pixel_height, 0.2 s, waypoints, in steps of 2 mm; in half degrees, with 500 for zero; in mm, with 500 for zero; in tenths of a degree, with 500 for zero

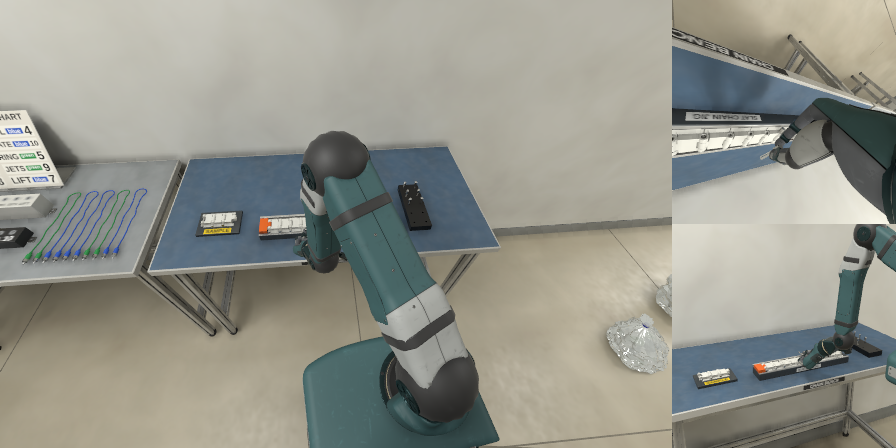R -99 754 554, -2 18 98, -68 72 -15, 0, tips 15 35 125, 16 55 126, 6 44 66. Base. Camera 1712, 0 79 61, 100 0 0

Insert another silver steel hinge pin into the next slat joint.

R299235469511483486501t501508498i501492497m500500501 B500500500
